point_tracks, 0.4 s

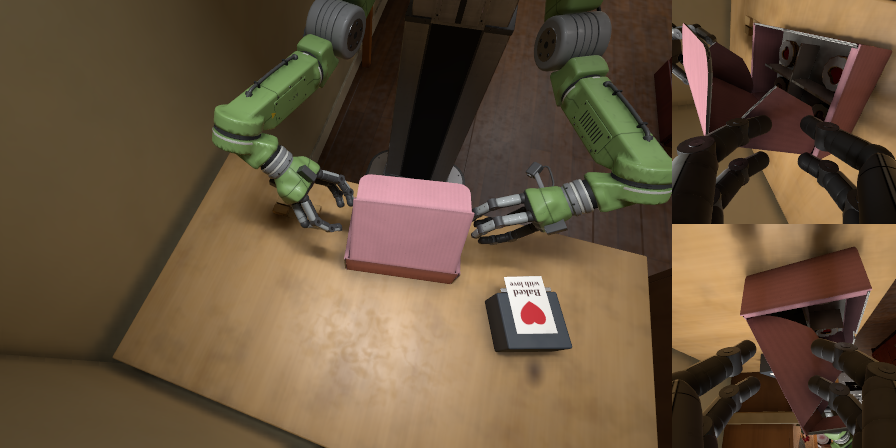R 3 -21 678, 68 56 47, 43 -83 37, 46, tips 18 -31 147, 18 31 147, -18 30 147, -18 -30 147. L 286 8 649, -78 32 53, 62 30 73, 24, tips 19 21 147, 18 -18 146, -18 -21 147, -18 21 146. Base. Camera 1561, -6 -43 -90
0: (293.7, 176.4, 0.622)
1: (329.6, 226.1, 0.666)
2: (343.2, 200.1, 0.690)
3: (0.018, -0.031, 0.147)
4: (0.018, 0.031, 0.147)
5: (-0.018, 0.030, 0.147)
6: (-0.018, -0.030, 0.147)
10: (547.2, 206.0, 0.585)
11: (482.2, 230.3, 0.665)
12: (475.7, 224.0, 0.633)
13: (0.019, 0.021, 0.147)
14: (0.018, -0.018, 0.146)
15: (-0.018, -0.021, 0.147)
16: (-0.018, 0.021, 0.146)
base: (0.000, 0.000, 0.000)

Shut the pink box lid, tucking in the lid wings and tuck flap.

0: (297.3, 175.2, 0.639)
1: (332.2, 223.7, 0.683)
2: (345.4, 198.5, 0.707)
4: (0.018, 0.031, 0.146)
5: (-0.018, 0.031, 0.147)
6: (-0.018, -0.031, 0.147)
10: (541.6, 203.4, 0.602)
11: (479.2, 227.7, 0.684)
12: (472.1, 220.8, 0.649)
13: (0.019, 0.020, 0.147)
14: (0.018, -0.022, 0.147)
